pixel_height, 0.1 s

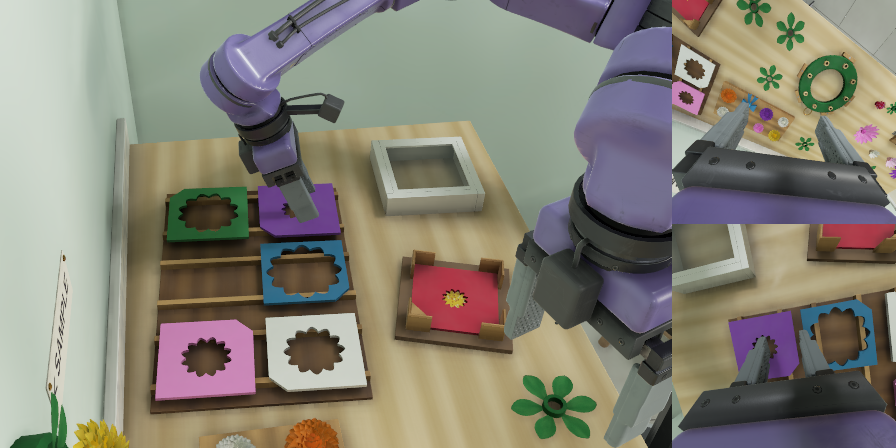R -16 679 831, 37 93 4, 11 0 -99, 43. L 182 433 352, 0 100 0, 50 0 -87, 94. Base. Camera 747, 3 66 75, 100 -4 0

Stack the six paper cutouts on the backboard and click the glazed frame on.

R303203059500500500503 L572368314 B500500500
